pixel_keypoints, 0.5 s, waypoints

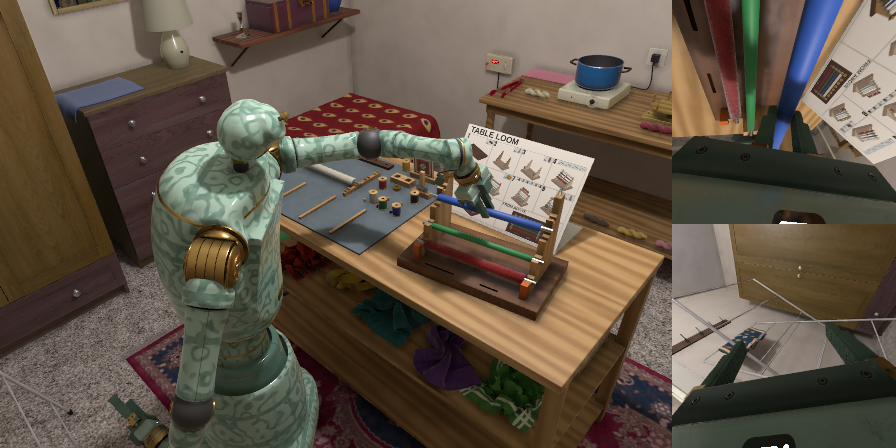R -558 467 1342, -77 -59 25, -2 41 91, 110. L 417 -38 1413, 53 68 51, 55 -73 40, 21. Base. Camera 1767, -7 -83 -56

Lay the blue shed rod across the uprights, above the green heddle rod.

R318811500 L632443510650485507647493513 B500500500
